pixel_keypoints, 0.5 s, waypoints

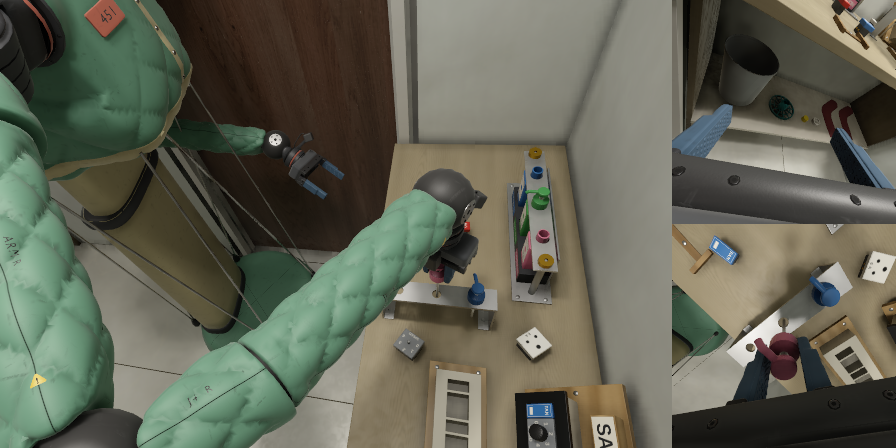R 186 85 759, 17 58 80, 79 41 -46, 31. L -13 -119 1259, 81 58 -4, -43 55 -71, 110. Base. Camera 1693, -17 -57 -80

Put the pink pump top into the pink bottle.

R621473468605528468628540477 L463406500 B500500500
